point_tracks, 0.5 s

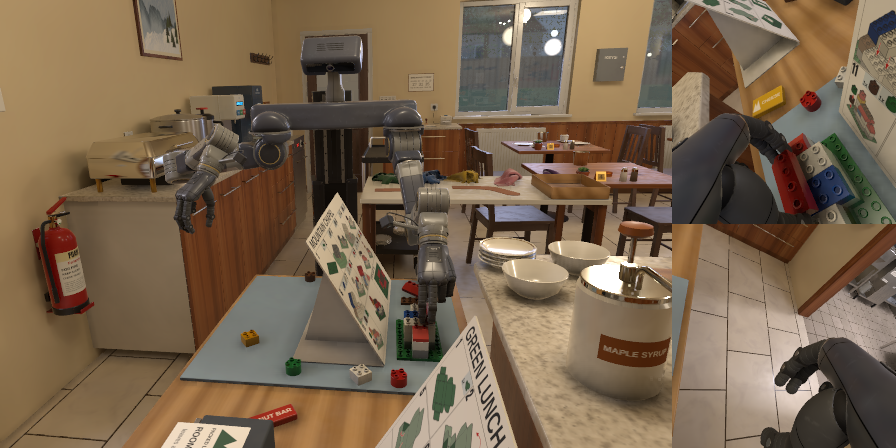R -356 4 1170, 3 96 29, -62 25 -74, 42, tips 14 18 124, 23 75 125, 6 75 125, -10 40 66, -21 39 60. L 192 182 957, 3 96 29, 13 -29 95, 57, tips 16 -10 125, 24 -82 125, 7 -82 125, -10 -42 56, -22 -42 51. Base. Camera 548, -3 -96 -29
0: (192.6, 179.0, 1.135)
1: (208.2, 221.5, 1.193)
2: (187.9, 227.4, 1.147)
3: (0.014, 0.018, 0.124)
4: (0.023, 0.075, 0.125)
5: (0.006, 0.075, 0.125)
6: (-0.010, 0.040, 0.066)
7: (-0.021, 0.039, 0.060)
10: (426.8, 255.8, 0.922)
11: (423.9, 300.3, 0.994)
12: (426.2, 317.5, 0.920)
13: (0.016, -0.010, 0.125)
14: (0.024, -0.082, 0.125)
15: (0.007, -0.082, 0.125)
16: (-0.010, -0.042, 0.056)
17: (-0.022, -0.042, 0.051)
base: (0.000, 0.000, 0.000)

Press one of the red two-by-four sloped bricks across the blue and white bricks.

0: (192.6, 179.0, 1.135)
1: (208.2, 221.5, 1.193)
2: (187.8, 227.4, 1.147)
3: (0.014, 0.019, 0.124)
4: (0.023, 0.076, 0.125)
10: (427.0, 259.5, 0.925)
11: (424.3, 305.2, 0.989)
12: (426.2, 319.3, 0.930)
13: (0.018, -0.045, 0.117)
14: (0.023, -0.065, 0.123)
15: (0.006, -0.064, 0.121)
17: (-0.021, -0.041, 0.052)
